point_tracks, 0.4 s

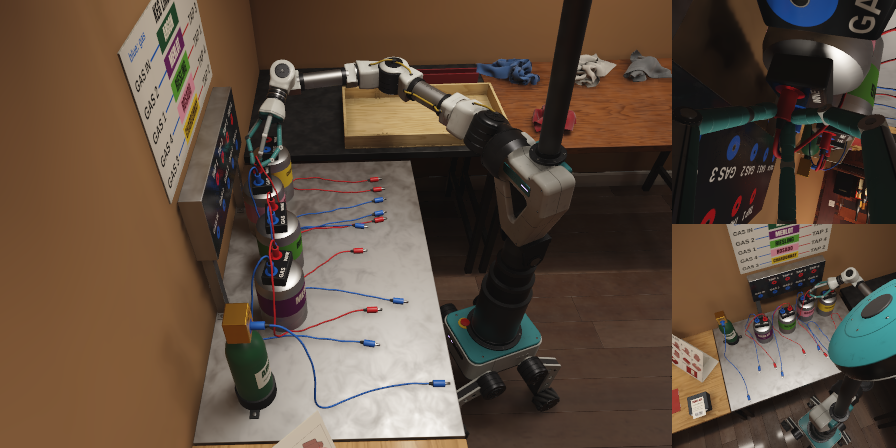R -238 -184 1518, -25 96 -14, 90 18 -40, 12, tips 0 -14 198, 6 11 197, -7 9 197. Base. Camera 1181, -2 -71 -70
0: (267.3, 125.4, 1.535)
1: (252.4, 161.6, 1.525)
2: (261.1, 163.0, 1.512)
3: (0.000, -0.014, 0.198)
4: (0.006, 0.011, 0.197)
5: (-0.007, 0.009, 0.197)
base: (0.000, 0.000, 0.000)

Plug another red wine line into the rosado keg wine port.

0: (271.5, 117.5, 1.537)
1: (255.9, 153.6, 1.529)
2: (266.7, 155.1, 1.513)
3: (0.000, -0.020, 0.198)
4: (0.011, 0.013, 0.198)
5: (-0.012, 0.011, 0.197)
